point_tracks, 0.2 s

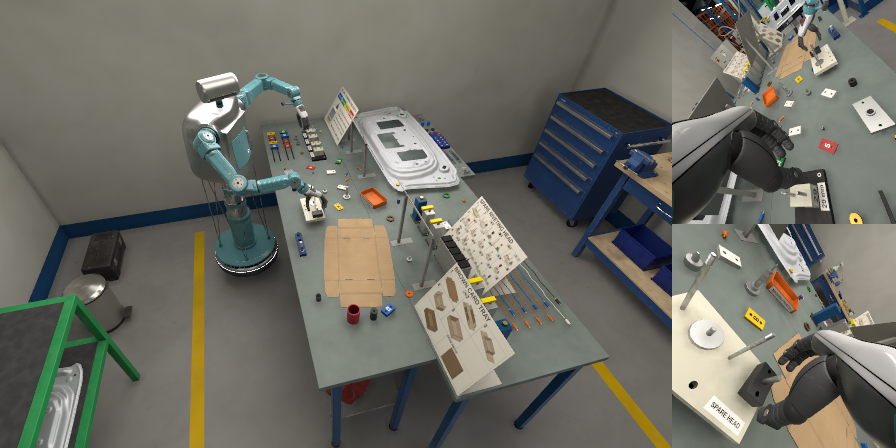R -111 -89 2077, 5 85 52, 97 -17 19, 65, tips 15 6 125, 24 86 125, 7 87 125. L -215 -632 2438, 0 73 69, -65 -53 55, 26, tips 15 -26 124, 24 -68 125, 6 -67 125. Base. Camera 1466, 0 -73 -69
0: (313.3, 187.4, 2.014)
1: (307.5, 208.2, 2.069)
2: (322.5, 205.6, 2.085)
3: (0.015, 0.006, 0.125)
4: (0.024, 0.086, 0.125)
5: (0.007, 0.087, 0.125)
10: (300.9, 108.9, 2.355)
11: (299.9, 124.8, 2.450)
12: (304.1, 127.5, 2.425)
13: (0.015, -0.026, 0.124)
14: (0.024, -0.068, 0.125)
15: (0.006, -0.067, 0.125)
base: (0.000, 0.000, 0.000)

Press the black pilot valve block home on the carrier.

0: (310.2, 187.9, 1.984)
1: (303.8, 207.3, 2.052)
2: (319.1, 204.8, 2.068)
4: (0.023, 0.086, 0.125)
13: (0.015, -0.026, 0.125)
14: (0.024, -0.067, 0.125)
